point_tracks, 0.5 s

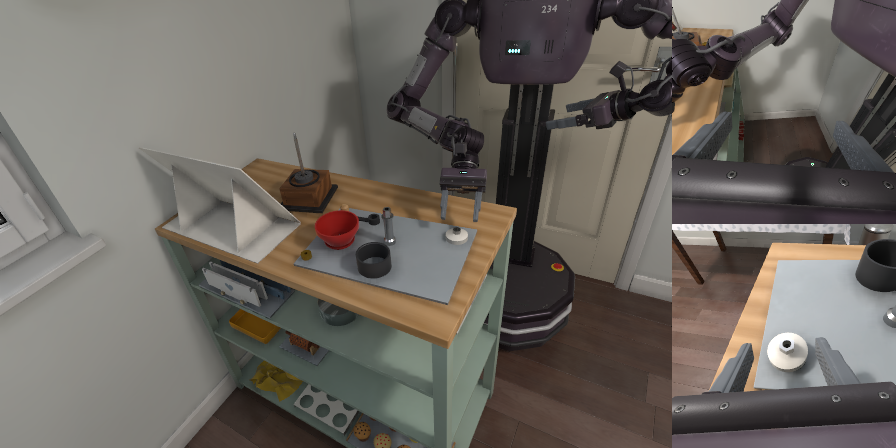R 309 -21 1043, -18 95 -27, -93 -8 35, 67. L 583 -278 1074, -60 -2 80, 70 -50 51, 110. Base. Camera 1574, -15 -80 -58
0: (463.2, 170.7, 1.074)
1: (476.6, 215.7, 1.027)
2: (440.7, 213.2, 1.058)
10: (613.8, 105.6, 0.977)
11: (571.5, 106.0, 1.107)
12: (550.0, 124.6, 1.041)
base: (0.000, 0.000, 0.000)

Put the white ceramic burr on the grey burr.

0: (462.1, 177.6, 1.077)
1: (475.4, 222.9, 1.030)
2: (439.6, 220.1, 1.061)
10: (613.9, 105.6, 0.977)
11: (571.5, 106.1, 1.106)
12: (550.0, 124.6, 1.040)
